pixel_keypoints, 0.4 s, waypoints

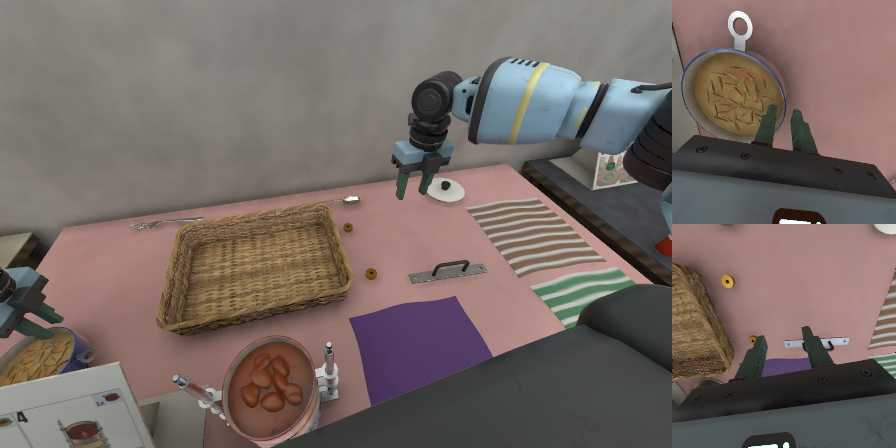R 175 -76 609, -1 70 71, 95 -21 23, 49. L -564 201 518, 0 70 71, -15 -70 70, 21. Base. Head -18 46. Camera 1367, 0 -70 -72

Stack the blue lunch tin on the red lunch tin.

R587378500 L162606510223638509210668509 B500500500
